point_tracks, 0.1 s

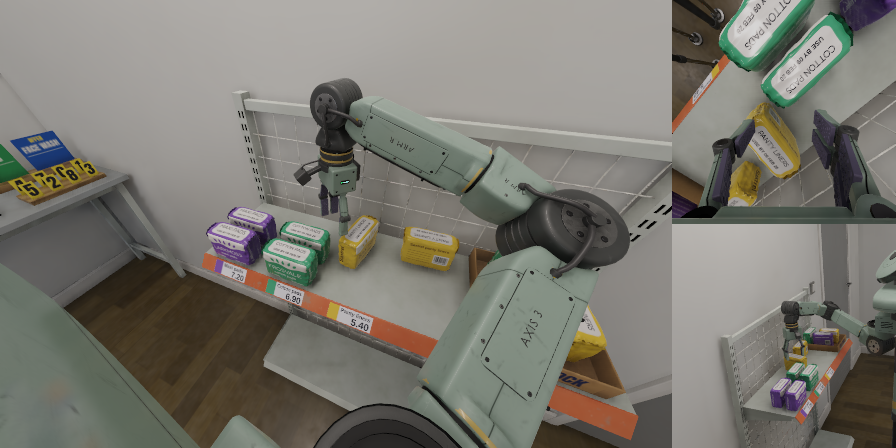R 0 -13 532, -1 76 65, -39 -60 70, 73. Base. Camera 456, 0 -76 -65
0: (335.4, 171.6, 0.454)
1: (343.0, 229.6, 0.500)
2: (327.8, 206.7, 0.565)
base: (0.000, 0.000, 0.000)

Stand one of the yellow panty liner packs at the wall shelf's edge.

0: (354.6, 171.5, 0.455)
1: (367.3, 226.5, 0.508)
2: (337.6, 209.3, 0.557)
